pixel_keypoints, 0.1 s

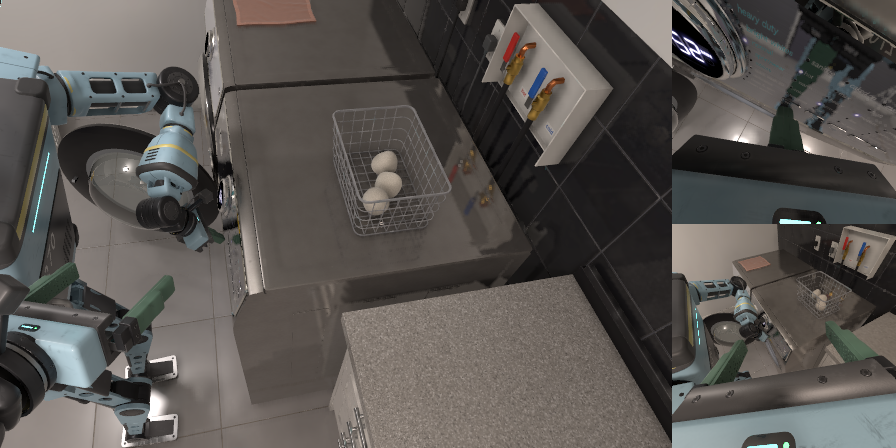R -244 64 484, 20 -44 87, 98 10 -17, 110. L -305 37 1144, 40 30 87, 47 74 -48, 0. Camera 1609, 9 -58 -81

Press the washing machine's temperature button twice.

R191701500 L354499503388526501383513504
